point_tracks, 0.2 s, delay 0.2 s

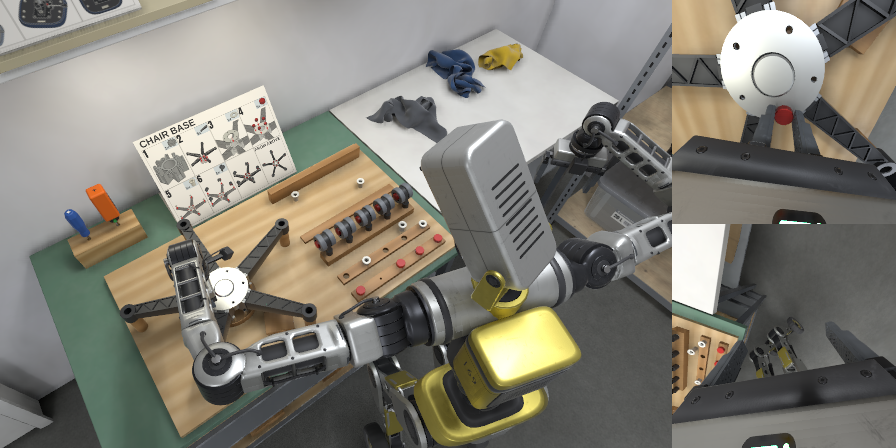R 582 -107 1137, 0 58 81, 96 23 -17, 110. L -320 189 1108, 1 58 81, 44 73 -52, 25. Base. Camera 1124, -1 -58 -81
0: (581.7, 147.9, 1.039)
1: (534.6, 176.0, 1.148)
2: (587.3, 187.0, 1.125)
10: (195.0, 274.9, 1.010)
11: (210.4, 305.5, 1.096)
12: (205.2, 290.9, 1.119)
base: (0.000, 0.000, 0.000)

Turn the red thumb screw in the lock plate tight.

0: (581.6, 147.9, 1.039)
1: (534.6, 176.0, 1.148)
2: (587.3, 187.0, 1.125)
10: (195.2, 274.7, 1.010)
11: (205.6, 301.3, 1.103)
12: (210.1, 294.7, 1.113)
